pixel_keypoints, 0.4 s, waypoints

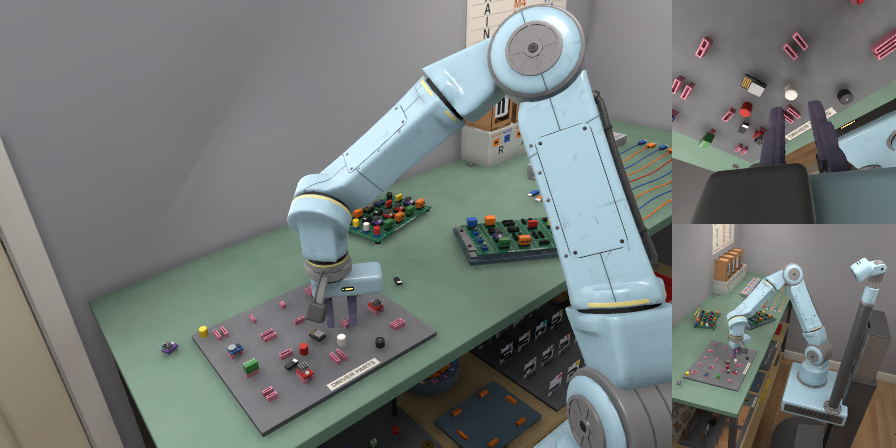R -3 147 824, 8 87 48, 100 -10 0, 23. Base. Camera 577, -8 -88 -47

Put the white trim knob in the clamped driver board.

R493572525487668521514664521 B500500500
